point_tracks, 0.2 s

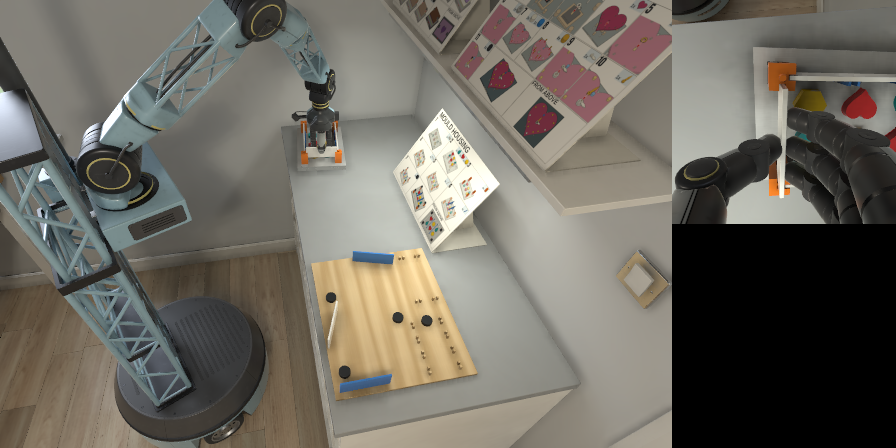R -56 -298 1512, -1 63 78, -4 -78 63, 0, tips 0 -13 175, 30 9 178, 0 10 178, -30 10 178. Camera 966, 1 -70 -71
0: (319.8, 118.9, 1.419)
1: (320.4, 146.8, 1.506)
2: (320.3, 143.4, 1.518)
3: (0.000, -0.013, 0.175)
4: (0.030, 0.009, 0.178)
5: (0.000, 0.010, 0.178)
6: (-0.030, 0.010, 0.178)

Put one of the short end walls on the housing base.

0: (319.7, 123.0, 1.430)
1: (320.3, 150.5, 1.516)
2: (320.1, 147.1, 1.529)
3: (0.000, 0.005, 0.167)
4: (0.030, -0.002, 0.173)
5: (0.000, 0.002, 0.175)
6: (-0.030, 0.001, 0.174)
